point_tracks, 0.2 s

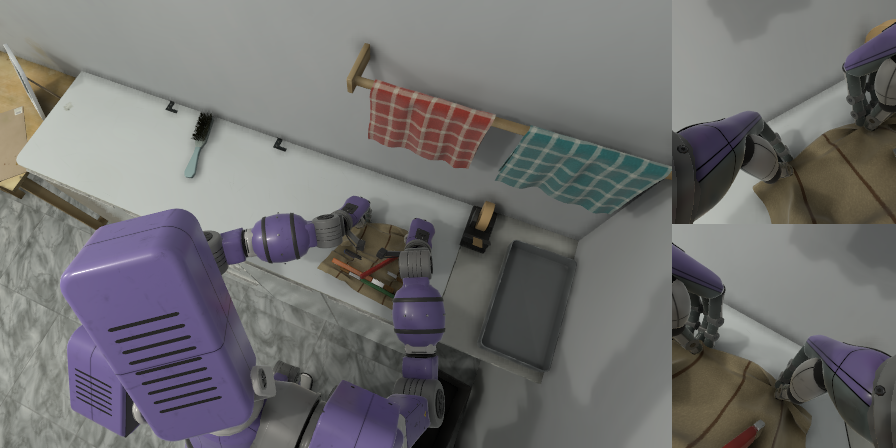R 208 39 1194, -1 23 97, 39 -90 21, 0, tips 14 41 125, 20 52 126, 4 50 125, -12 47 122. L 82 -8 1222, 25 32 91, -40 89 -21, 0, tips 14 -40 124, 21 -54 126, 4 -54 125, -13 -53 122. Base. Camera 1965, -8 -36 -93
0: (418.3, 227.9, 1.077)
1: (408.6, 240.5, 1.191)
2: (411.1, 233.9, 1.196)
3: (0.014, 0.041, 0.125)
4: (0.020, 0.052, 0.126)
5: (0.004, 0.050, 0.125)
6: (-0.012, 0.047, 0.122)
10: (355.2, 204.7, 1.113)
11: (362.5, 223.2, 1.220)
12: (365.2, 216.9, 1.224)
13: (0.014, -0.040, 0.124)
14: (0.021, -0.054, 0.126)
15: (0.004, -0.054, 0.125)
16: (-0.013, -0.053, 0.122)
base: (0.000, 0.000, 0.000)

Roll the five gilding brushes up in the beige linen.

0: (418.3, 227.9, 1.077)
1: (408.6, 240.5, 1.191)
2: (411.2, 233.9, 1.196)
3: (0.017, 0.061, 0.117)
4: (0.020, 0.039, 0.121)
5: (0.005, 0.046, 0.123)
10: (355.2, 204.7, 1.113)
11: (360.4, 228.2, 1.217)
12: (367.3, 212.0, 1.228)
13: (0.015, -0.022, 0.124)
14: (0.021, -0.071, 0.126)
15: (0.004, -0.067, 0.125)
16: (-0.013, -0.072, 0.122)
